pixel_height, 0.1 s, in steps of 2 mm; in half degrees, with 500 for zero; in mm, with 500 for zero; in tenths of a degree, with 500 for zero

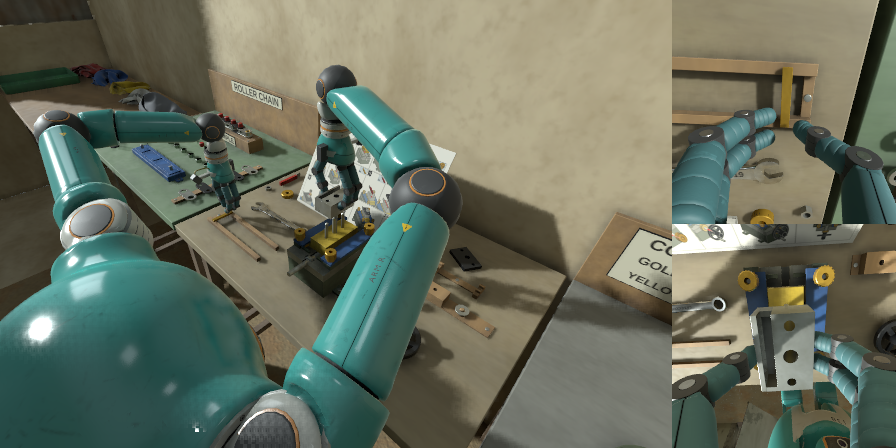R 4 409 638, 0 100 0, 72 0 -70, 43, tips 0 -29 144, 12 31 146, -12 31 146. L -310 567 828, 0 100 0, -72 0 70, 16, tips 0 17 145, 12 -16 147, -12 -16 147. Base. Camera 1453, 1 61 79, 100 -2 0

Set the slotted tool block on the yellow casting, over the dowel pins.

R332195522499500499485t500540480i500465487m500465487 L226204443500500500501t500499500i500500500m500500500 B500500500
